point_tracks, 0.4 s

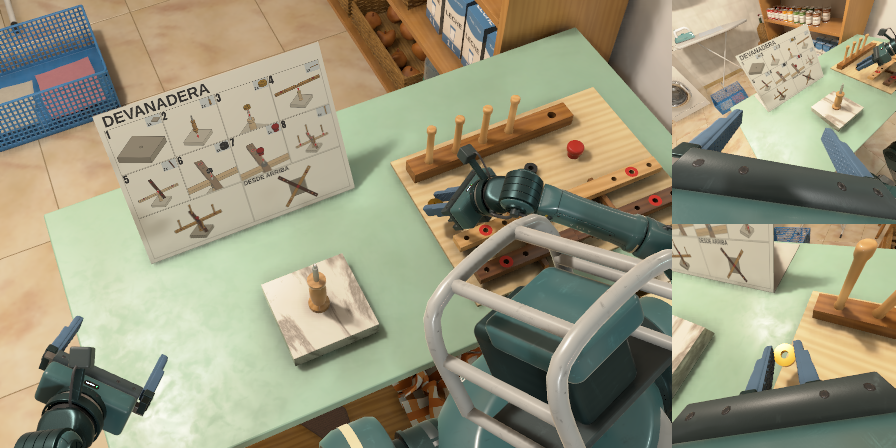R 184 -38 1487, -56 6 82, 57 -70 44, 27. L -286 160 1059, 12 -45 88, 89 44 10, 110. Base. Camera 1291, -4 -56 -83
0: (481.6, 196.3, 1.388)
1: (428.6, 211.1, 1.476)
2: (441.6, 193.6, 1.497)
10: (80.2, 405.1, 0.953)
11: (162.1, 366.0, 1.065)
12: (70.8, 324.2, 1.052)
base: (0.000, 0.000, 0.000)

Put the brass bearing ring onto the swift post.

0: (456.1, 204.8, 1.329)
1: (403.4, 221.4, 1.416)
2: (407.7, 212.6, 1.426)
